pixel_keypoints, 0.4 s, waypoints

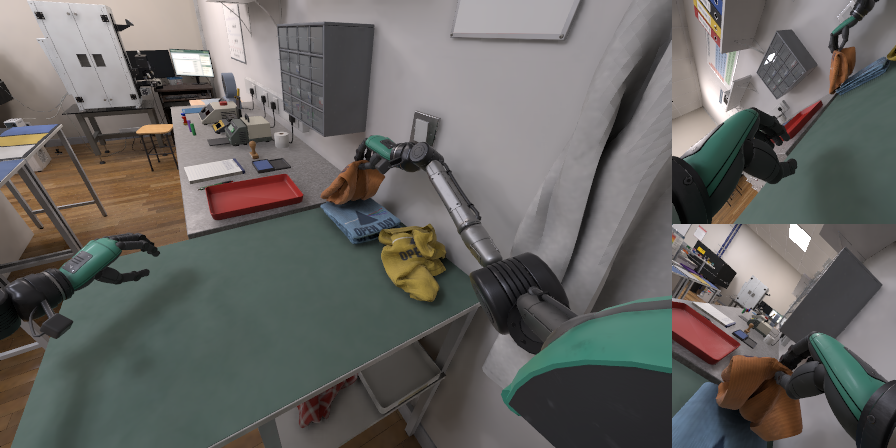R 73 -171 780, -37 32 87, -42 -89 15, 0, tips 17 43 122, 21 59 126, 5 57 125, -12 51 122, -28 53 109. L -412 83 590, 27 22 94, -31 94 -13, 30, tips 15 -24 124, 21 -69 125, 4 -70 125, -12 -70 121, -27 -72 109. Base. Head -28 32. Camera 1390, 3 -82 -57

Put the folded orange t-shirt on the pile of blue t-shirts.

R558430482539474475536466479t501524488i499481492m500492497r500500500 L250547500308570500315541499t500500500i500499500m500499500r500500500l500500500 B500500500 E501500
